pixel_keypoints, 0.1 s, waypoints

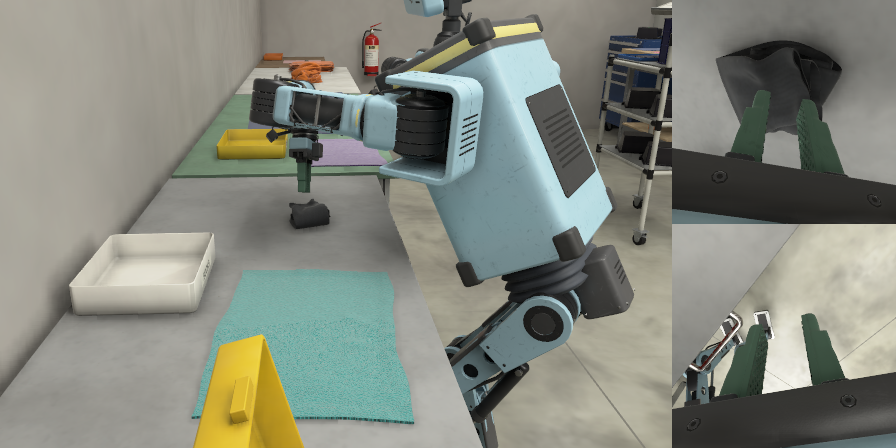R 169 -239 1832, 0 94 34, 55 -28 78, 30. L -81 -92 1592, -1 100 0, 24 0 97, 24. Base. Camera 1330, -1 -94 -34

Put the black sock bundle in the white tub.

R557316499552380500560375500 L470376488472446492464447494 B499500500
